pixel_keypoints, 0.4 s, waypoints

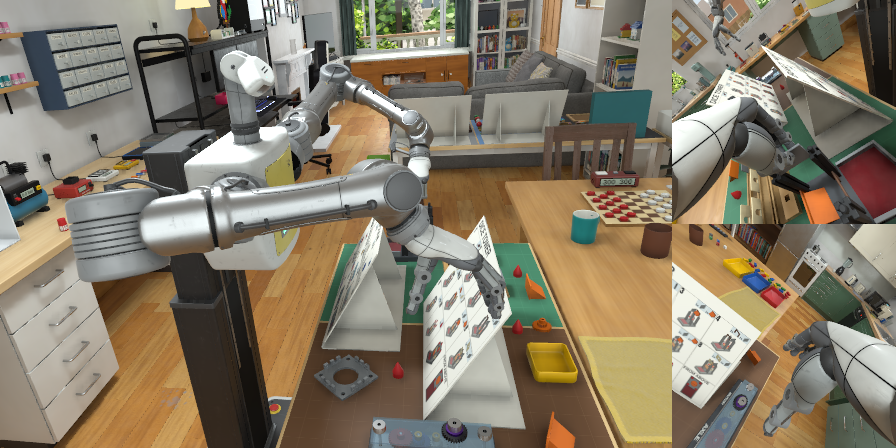R 180 124 768, 8 91 40, 99 -4 -11, 104, tips 9 -10 133, 25 112 135, 6 113 135, -11 113 131. L 240 -56 1511, 6 94 33, 18 -33 93, 0, tips 17 -42 134, 26 -58 136, 7 -57 135, -11 -47 60. Base. Camera 769, -8 -91 -40

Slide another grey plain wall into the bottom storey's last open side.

R614513500574618500654615500m500500500 L576443517576497516576500517t499488496i498506498m500505498r500500500 B500500500
